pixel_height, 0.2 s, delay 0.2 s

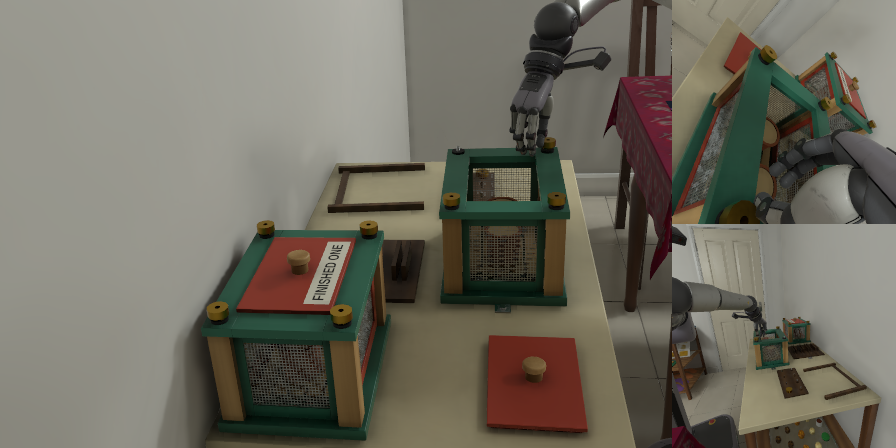R 289 481 1223, 0 100 1, -62 1 -78, 20, tips 18 29 102, 20 61 105, 5 62 105, -8 34 55. Base. Camera 661, -4 44 90, 100 9 0

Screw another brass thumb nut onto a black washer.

R544140178500468500518t490481502i500500500m500500500r500500499 B500500500
